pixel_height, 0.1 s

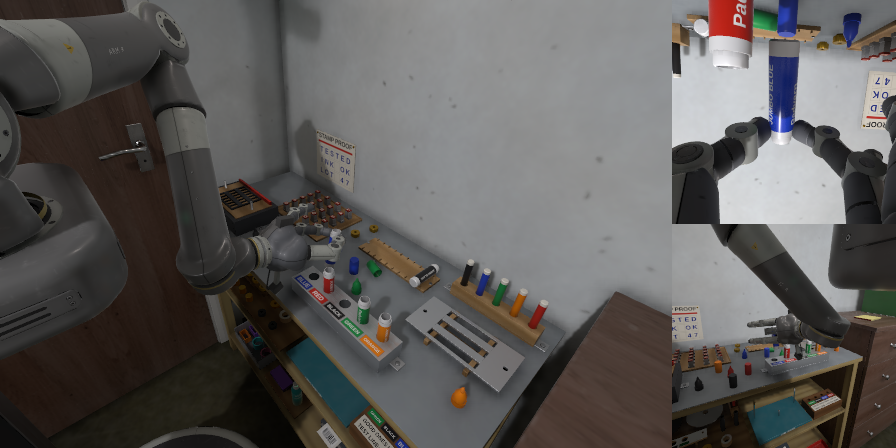R -4 431 598, 71 26 65, -68 1 73, 17, tips 0 -24 175, 30 99 175, 0 17 178, -30 94 177. Base. Camera 584, 1 55 83, 100 -2 0

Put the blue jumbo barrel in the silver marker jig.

R316240147511499489485t500518493i500501500m500474487r500500500 B500500500
